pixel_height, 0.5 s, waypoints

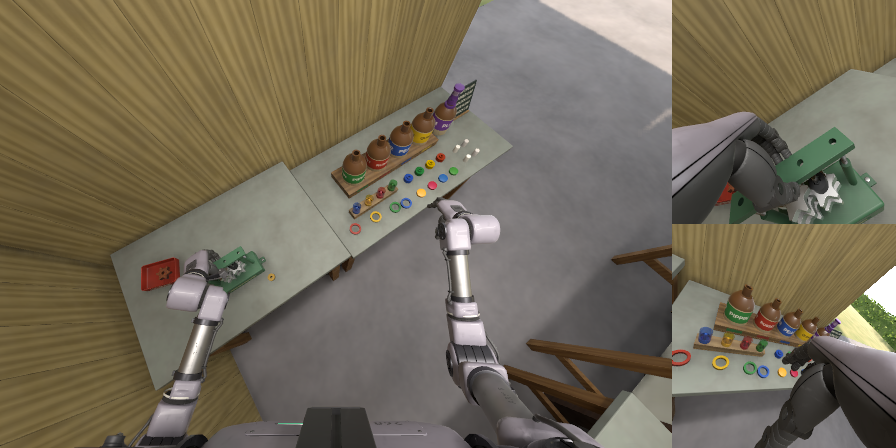R 351 734 298, 0 100 0, 0 0 100, 96, tips 15 -12 123, 26 105 124, 5 106 125, -16 106 122, -40 102 103. L -405 769 150, 5 99 9, 56 4 -83, 30, tips 15 -23 124, 22 -68 126, 5 -68 126, -13 -68 122, -31 -63 109. Base. Camera 953, 0 93 36, 100 0 0

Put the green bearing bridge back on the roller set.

R434219219500500500500 L219265181500500500486t502473492i499515496m500508497r500503499l500500500 B500500500
